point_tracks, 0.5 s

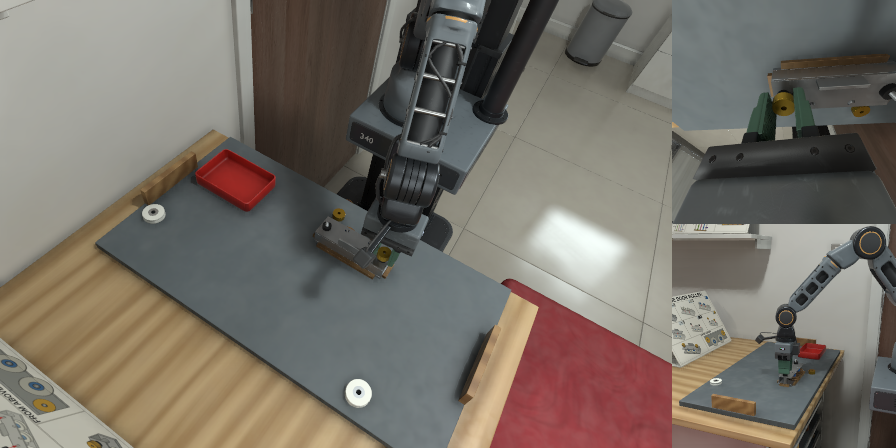R 90 50 804, -12 61 78, -90 -40 18, 25. Camera 726, 12 -61 -78
0: (399.3, 208.4, 0.710)
1: (395.5, 255.4, 0.800)
2: (372.9, 245.3, 0.808)

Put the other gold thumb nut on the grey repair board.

0: (401.0, 204.1, 0.702)
1: (390.5, 249.3, 0.794)
2: (380.3, 244.7, 0.797)
